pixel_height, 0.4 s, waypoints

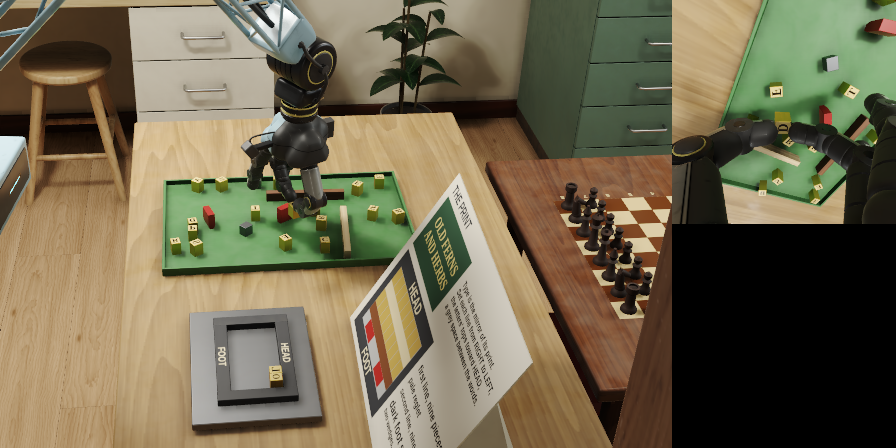R -41 943 1504, -3 100 6, -52 -7 85, 10, tips 0 -19 158, 30 95 176, 0 15 160, -30 96 176. Camera 1030, 2 55 84, 100 -3 0

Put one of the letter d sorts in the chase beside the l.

R285246087500584500490t500505498i500500500m500492497r500500500
